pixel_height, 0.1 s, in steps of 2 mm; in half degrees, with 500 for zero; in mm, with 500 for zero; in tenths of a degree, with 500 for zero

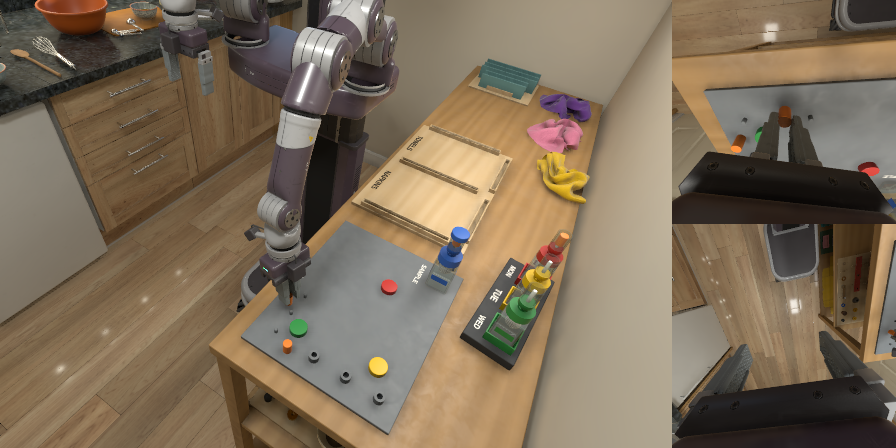R -293 445 898, 0 100 0, 85 0 -52, 94. L -28 727 520, 11 99 -12, 72 0 69, 18. Base. Camera 1641, 7 69 72, 99 -10 0

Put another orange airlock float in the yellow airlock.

R190080598500500500500 L297282476500500500496 B500500500
